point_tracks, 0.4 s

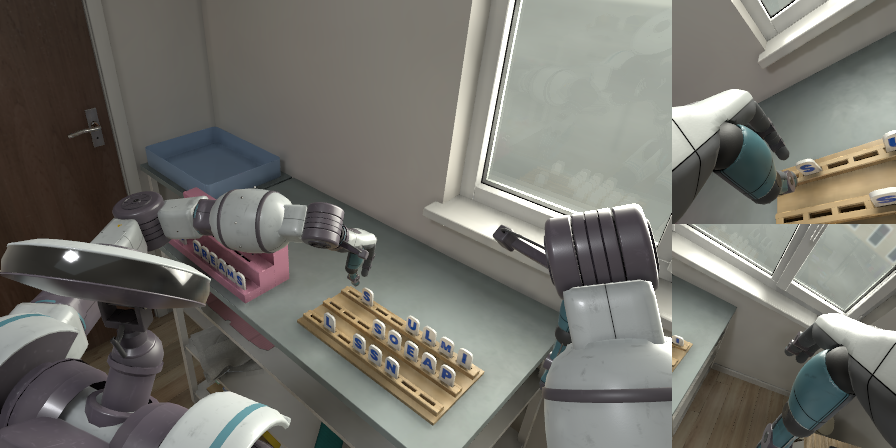R 323 169 660, -1 84 54, 81 -31 50, 119, tips 21 -14 152, 30 130 154, 6 130 155. L 60 127 1273, 3 80 60, -54 52 -66, 8, tips 21 -38 153, 24 -78 155, 9 -55 93. Camera 1738, 1 -85 -53
0: (610.9, 280.6, 0.595)
1: (550.9, 377.2, 0.625)
2: (612.1, 330.7, 0.694)
3: (0.021, -0.014, 0.152)
4: (0.030, 0.130, 0.154)
5: (0.006, 0.130, 0.155)
10: (358.7, 236.2, 1.201)
11: (356.1, 276.9, 1.264)
12: (361.7, 270.4, 1.282)
13: (0.021, -0.038, 0.153)
14: (0.024, -0.078, 0.155)
15: (0.009, -0.055, 0.093)

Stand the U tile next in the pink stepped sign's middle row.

0: (611.4, 281.0, 0.595)
1: (551.2, 377.4, 0.625)
2: (612.2, 330.9, 0.694)
10: (401.1, 262.3, 1.161)
11: (396.3, 302.9, 1.225)
12: (401.5, 295.8, 1.243)
